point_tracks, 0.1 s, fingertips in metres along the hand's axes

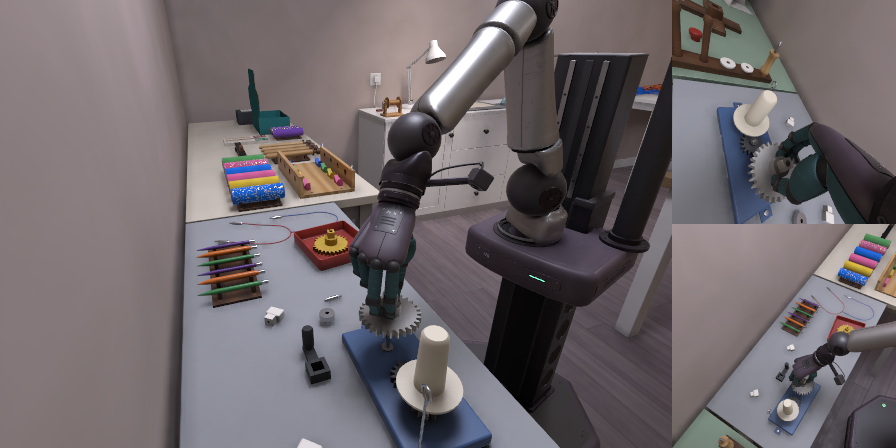R 77 111 533, 2 90 43, -46 39 -80, 22, tips 15 29 124, 24 66 125, 6 65 125, -10 43 56, -22 42 51. Camera 435, -1 -90 -43
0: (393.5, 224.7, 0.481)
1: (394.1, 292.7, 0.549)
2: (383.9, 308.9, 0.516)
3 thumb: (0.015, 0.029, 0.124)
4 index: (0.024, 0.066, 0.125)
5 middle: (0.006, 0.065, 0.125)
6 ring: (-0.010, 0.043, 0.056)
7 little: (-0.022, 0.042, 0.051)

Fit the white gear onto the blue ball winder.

0: (393.2, 231.1, 0.487)
1: (392.1, 300.4, 0.549)
2: (385.6, 311.0, 0.527)
3 thumb: (0.017, 0.045, 0.119)
4 index: (0.023, 0.056, 0.122)
5 middle: (0.006, 0.057, 0.122)
